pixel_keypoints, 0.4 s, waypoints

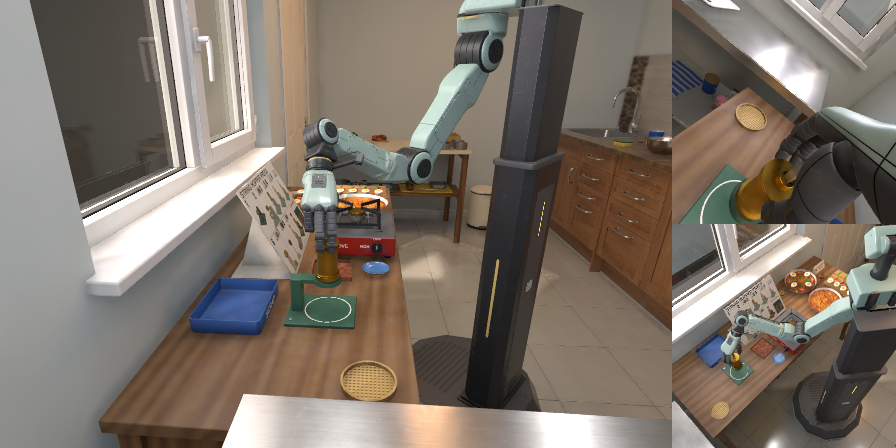R -21 40 942, 1 94 34, -4 34 -94, 50, tips 20 22 149, 31 90 150, 8 91 150, -14 50 69. Base. Camera 561, -1 -94 -35

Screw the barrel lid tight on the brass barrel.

R489450499497518487482528513t501522496i498488498m500487497r500502499 B500500500
